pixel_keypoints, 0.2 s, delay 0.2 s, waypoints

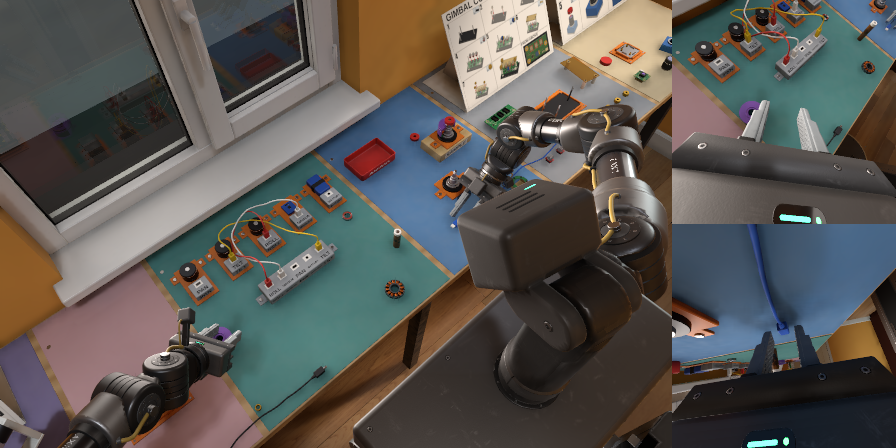R 323 -18 1330, -50 79 36, 64 62 -46, 30. L -224 222 1035, 26 -17 95, 95 22 -22, 40. Base. Camera 1130, -5 -56 -83

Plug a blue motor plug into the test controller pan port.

R650434503615481502630499502 L358699498402668499376656499 B500500500
